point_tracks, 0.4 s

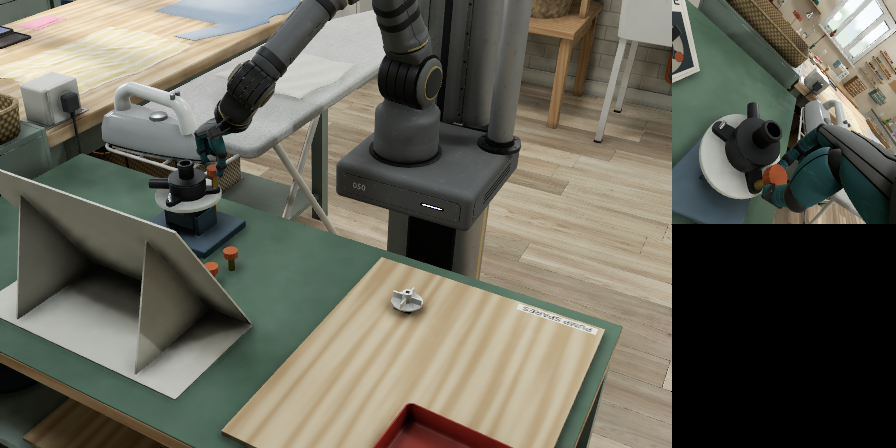R -225 -103 1426, -1 85 53, -72 -38 58, 11, tips 13 22 105, 13 54 105, 5 37 55. Base. Camera 811, 1 -85 -53
0: (206.9, 106.2, 1.362)
1: (217.4, 169.8, 1.417)
2: (206.8, 164.1, 1.435)
3: (0.013, 0.022, 0.105)
4: (0.013, 0.054, 0.105)
5: (0.005, 0.037, 0.055)
base: (0.000, 0.000, 0.000)

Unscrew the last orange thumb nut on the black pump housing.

0: (207.2, 106.2, 1.362)
1: (217.9, 166.7, 1.427)
2: (206.9, 167.0, 1.426)
3: (0.013, 0.035, 0.101)
4: (0.015, 0.041, 0.101)
5: (0.005, 0.038, 0.052)
